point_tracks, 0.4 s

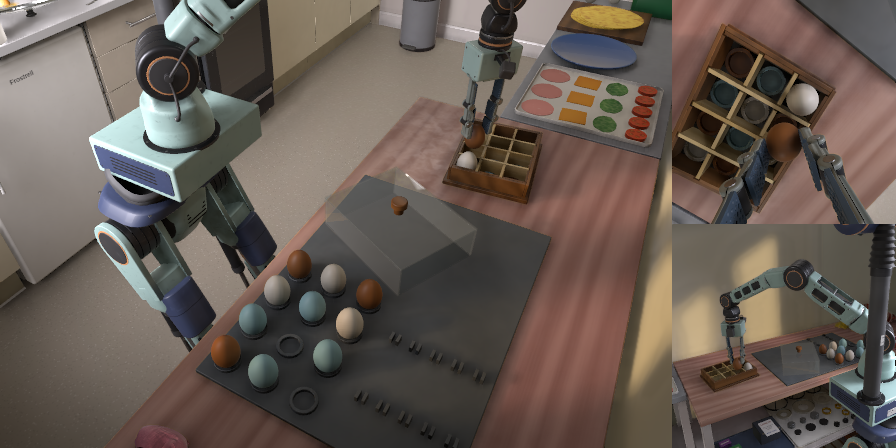R 304 -212 1147, 0 74 67, -93 25 -27, 38. Base. Camera 720, 0 -74 -67
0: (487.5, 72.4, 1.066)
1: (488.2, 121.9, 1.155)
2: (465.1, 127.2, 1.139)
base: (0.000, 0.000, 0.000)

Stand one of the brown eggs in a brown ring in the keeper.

0: (484.1, 87.8, 1.089)
1: (484.9, 135.2, 1.177)
2: (462.8, 140.4, 1.161)
